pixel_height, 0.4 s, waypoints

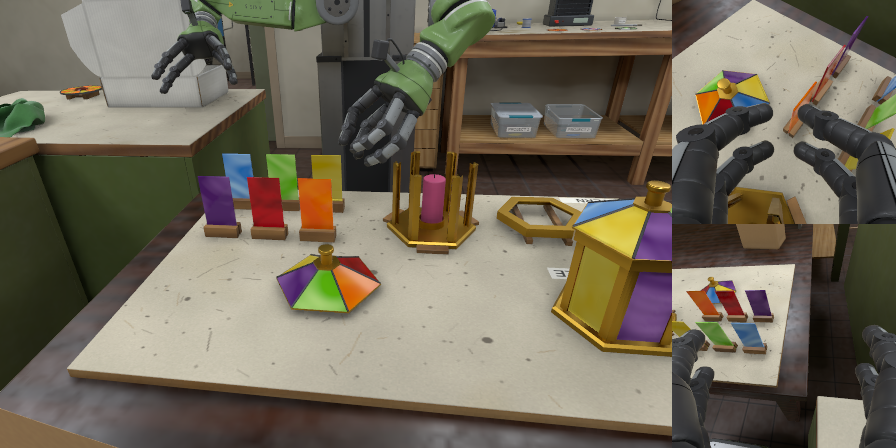R -294 155 941, 4 50 -86, -100 9 1, 126, tips 18 -74 147, 18 74 147, -18 74 147, -18 -74 147. L 27 224 659, -65 69 -32, -45 -1 89, 20, tips 18 18 146, 18 -17 146, -18 -16 146, -18 17 146. Base. Camera 395, -2 48 88, 100 4 0

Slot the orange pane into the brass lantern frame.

R195076241 L320150170498558502499t500499501i500499501m500499501r500501501 B500500500
